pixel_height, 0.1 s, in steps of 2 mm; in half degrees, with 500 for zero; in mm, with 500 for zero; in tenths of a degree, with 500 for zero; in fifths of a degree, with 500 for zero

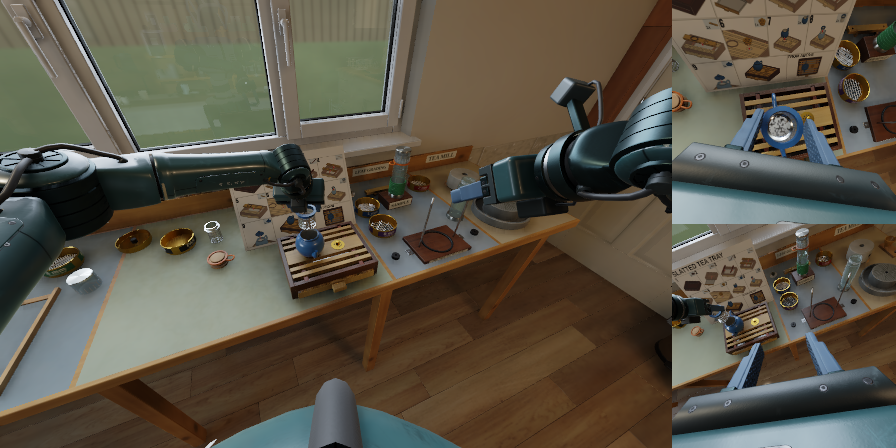R 224 205 329, -14 67 73, 98 0 19, 59. L -80 375 533, 2 83 55, 100 -1 -2, 55. Base. Head 0 39. Camera 1412, 0 63 78, 100 0 0

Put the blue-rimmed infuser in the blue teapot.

L305209512500513500497 B500500500 E500500
